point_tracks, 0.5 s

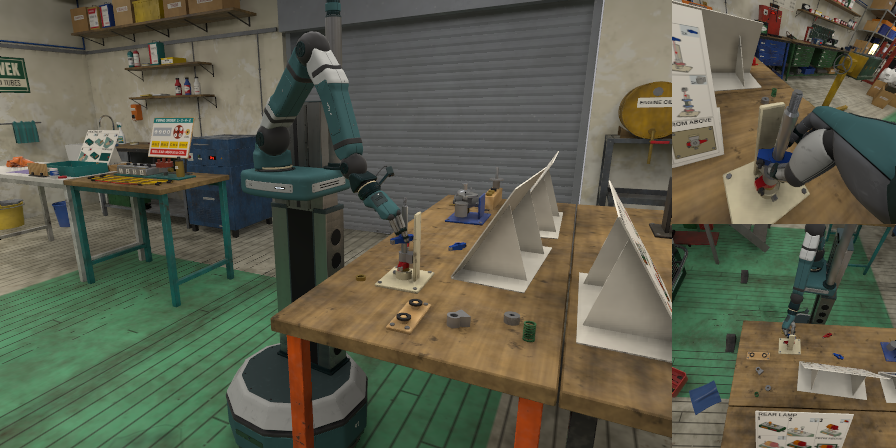R 181 32 1187, 48 82 31, 18 26 -95, 12, tips 15 28 124, 15 64 125, 7 45 62. Base. Camera 471, -2 -97 -26
0: (382.4, 197.6, 1.150)
1: (400.5, 233.5, 1.202)
2: (404.3, 236.8, 1.172)
3: (0.015, 0.028, 0.124)
4: (0.015, 0.064, 0.125)
5: (0.007, 0.045, 0.062)
base: (0.000, 0.000, 0.000)

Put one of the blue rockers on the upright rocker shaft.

0: (382.1, 208.1, 1.157)
1: (400.8, 243.9, 1.204)
2: (403.1, 246.2, 1.185)
3: (0.017, 0.048, 0.118)
4: (0.018, 0.045, 0.119)
